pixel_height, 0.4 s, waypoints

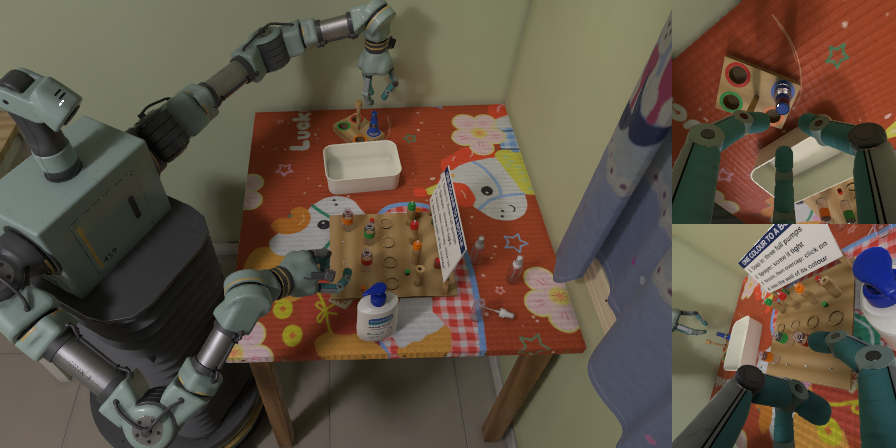R -27 909 655, 65 43 63, -22 90 -39, 48, tips 0 28 102, 29 17 147, -30 17 147. L 81 942 1239, 1 100 0, 100 -1 -3, 31, tips 0 23 146, 21 -11 147, -21 -12 147. Base. Camera 1102, -2 77 64, 100 3 0

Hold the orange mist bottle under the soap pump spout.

R339246174548525549501t500500500i500500501m500500500 L374094160500500500499t500500500i501500500m501500499 B500500500
